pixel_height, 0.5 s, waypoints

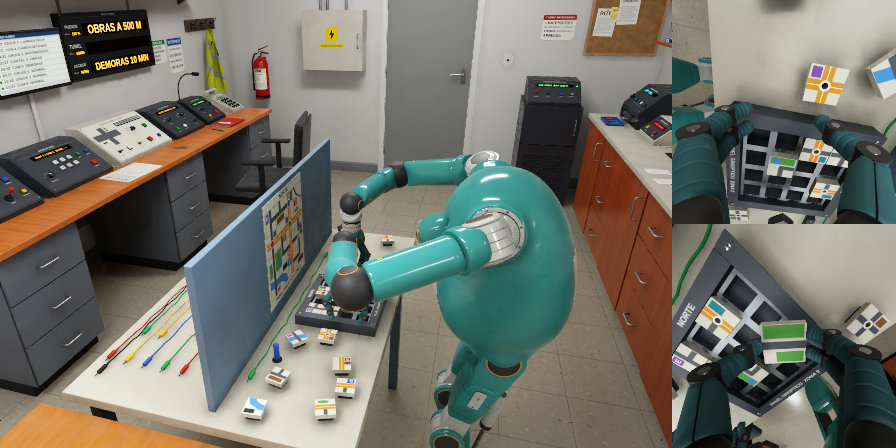R 42 815 1370, 1 100 0, 86 -1 52, 44, tips 0 -30 145, 12 30 146, -12 30 146. L 18 836 1140, 2 100 0, -99 2 13, 68, tips 0 43 145, 12 -42 147, -12 -42 147. Base. Camera 910, -1 43 90, 100 1 0

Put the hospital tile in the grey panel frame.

R347292092500582500486t500512497i500490498m500490498 L341344072499488500501t500500500i500500500m500500500 B500500500
